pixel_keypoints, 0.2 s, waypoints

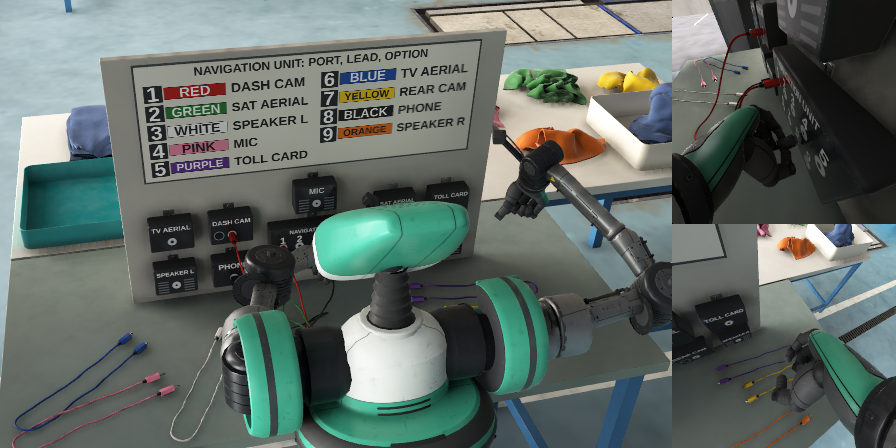R 357 -14 1810, -45 74 51, 55 -23 80, 12, tips 17 28 106, 18 66 107, 6 43 75, -10 40 66, -21 39 60. L -23 102 1951, -17 40 90, 96 -12 24, 6, tips 17 -31 107, 18 -62 108, 6 -43 74, -10 -40 66, -21 -39 60. Base. Camera 1272, 3 -82 -57

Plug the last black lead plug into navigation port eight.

R696425500662490501667486498t500499500i499500500m500500499r500501500l500500500 L498534500494563500485566501t502479489i504520487m500500498r500500496l501500497 B500500499
